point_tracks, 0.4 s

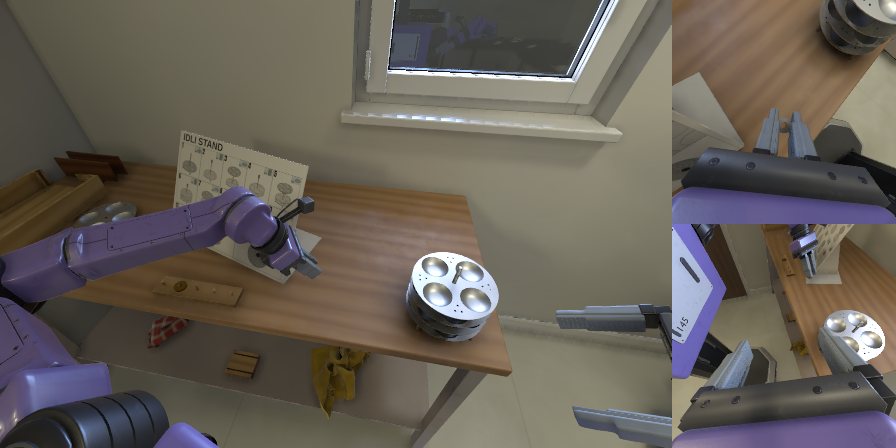R 267 154 312, -76 20 62, 32 -71 63, 94. L -52 93 612, 49 52 70, 35 62 -70, 18. Base. Head 27 41. Camera 1413, 0 -75 -66
0: (763.0, 377.4, 0.238)
1: (591.1, 422.9, 0.276)
2: (568.1, 315.4, 0.348)
10: (274.9, 239.7, 0.528)
11: (313.2, 272.8, 0.599)
12: (308.2, 260.1, 0.625)
base: (0.000, 0.000, 0.000)
head: (0.469, 0.722)

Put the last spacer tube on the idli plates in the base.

0: (763.3, 377.5, 0.238)
1: (591.3, 423.0, 0.276)
2: (568.3, 315.5, 0.348)
10: (335.2, 231.9, 0.498)
11: (366.9, 264.9, 0.573)
12: (363.0, 257.8, 0.587)
